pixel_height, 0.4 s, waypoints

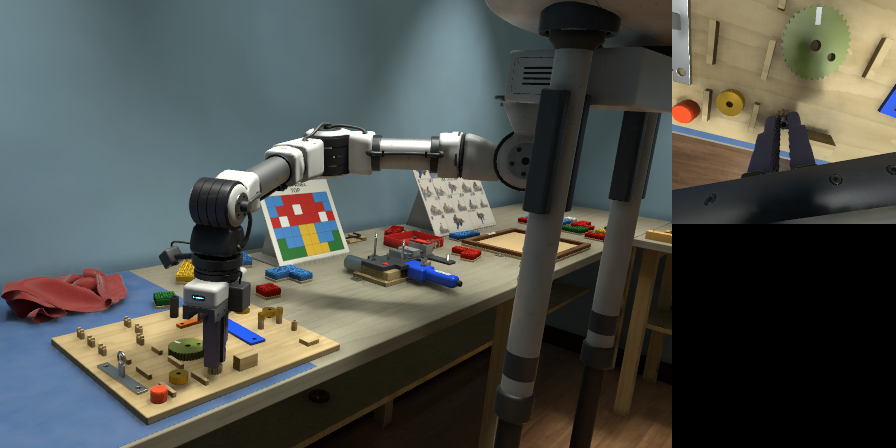R -149 360 743, 0 100 0, 22 0 97, 11. Base. Camera 397, 1 20 98, 100 -7 0

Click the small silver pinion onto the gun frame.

R221315093500500500490 B500500500
